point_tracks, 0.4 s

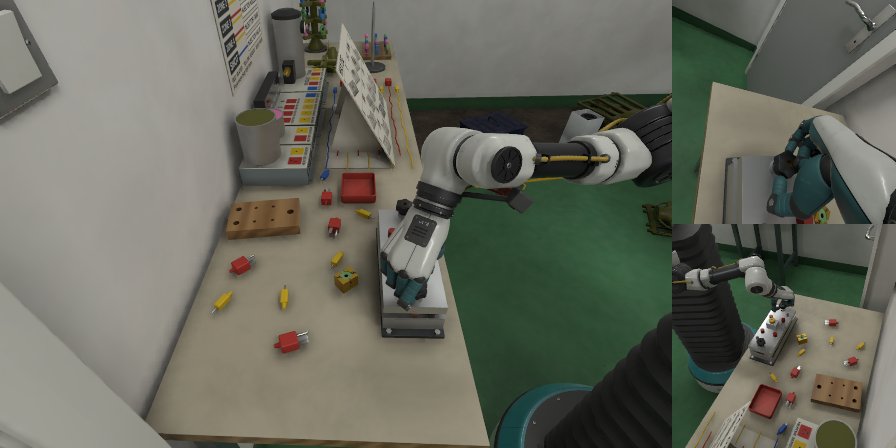R 125 110 571, 3 74 68, -57 57 -59, 18, tips 17 23 106, 17 69 108, 6 43 74, -10 40 66, -22 39 59. Base. Camera 550, -4 -74 -67
0: (424.1, 239.2, 0.490)
1: (419.2, 284.5, 0.582)
2: (408.7, 300.9, 0.560)
3: (0.017, 0.023, 0.106)
4: (0.017, 0.069, 0.108)
5: (0.006, 0.043, 0.074)
6: (-0.010, 0.040, 0.066)
7: (-0.022, 0.039, 0.059)
base: (0.000, 0.000, 0.000)

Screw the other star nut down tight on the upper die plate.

0: (422.2, 239.2, 0.490)
1: (418.8, 286.4, 0.580)
2: (407.0, 299.7, 0.562)
3: (0.017, 0.026, 0.105)
4: (0.018, 0.063, 0.106)
5: (0.006, 0.043, 0.073)
6: (-0.010, 0.040, 0.065)
7: (-0.021, 0.039, 0.058)
